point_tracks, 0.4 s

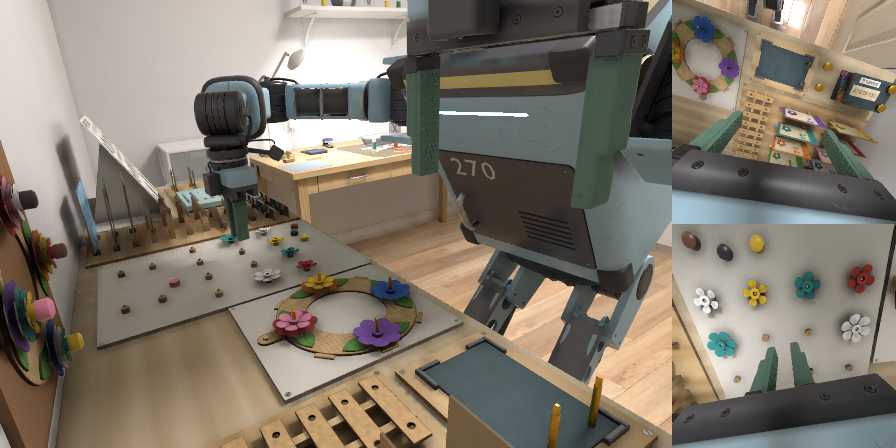R -175 13 735, 7 94 33, 57 23 -79, 19. L 101 -36 260, 7 94 33, 55 24 -80, 110. Base. Camera 298, -7 -94 -33
0: (228.6, 165.1, 0.696)
1: (234.6, 227.7, 0.751)
2: (242.9, 233.0, 0.720)
10: (505.5, -48.9, 0.221)
11: (600.5, 183.9, 0.208)
12: (419.9, 156.6, 0.313)
base: (0.000, 0.000, 0.000)

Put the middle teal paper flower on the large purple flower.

0: (219.5, 161.9, 0.770)
1: (226.5, 219.0, 0.825)
2: (231.9, 223.8, 0.793)
10: (505.6, -49.1, 0.221)
11: (600.8, 183.7, 0.208)
12: (420.0, 156.6, 0.312)
